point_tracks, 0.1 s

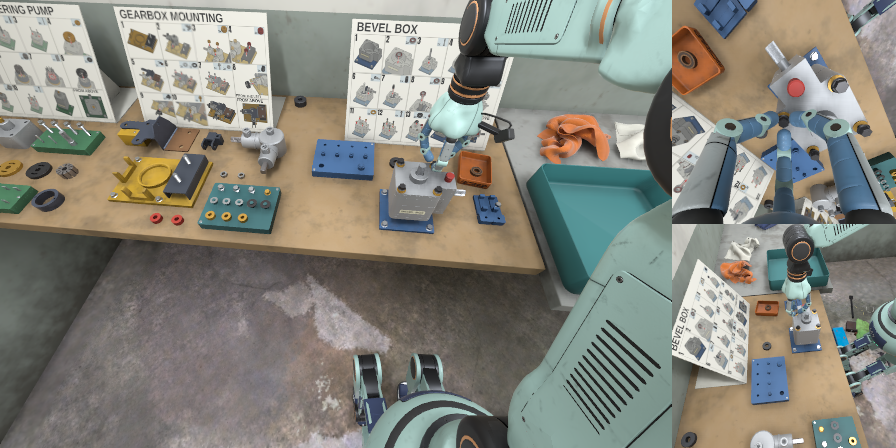R 218 -138 573, 0 53 85, -96 24 -15, 15, tips 0 -16 147, 14 8 147, -13 8 146. Camera 560, 0 -53 -85
0: (457.3, 109.3, 0.471)
1: (443.1, 157.2, 0.576)
2: (428.4, 160.6, 0.571)
3: (0.000, -0.016, 0.147)
4: (0.014, 0.008, 0.147)
5: (-0.013, 0.008, 0.146)

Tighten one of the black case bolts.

0: (457.4, 109.6, 0.472)
1: (440.1, 154.9, 0.580)
2: (431.1, 163.3, 0.567)
3: (0.000, -0.015, 0.147)
5: (-0.013, 0.008, 0.147)
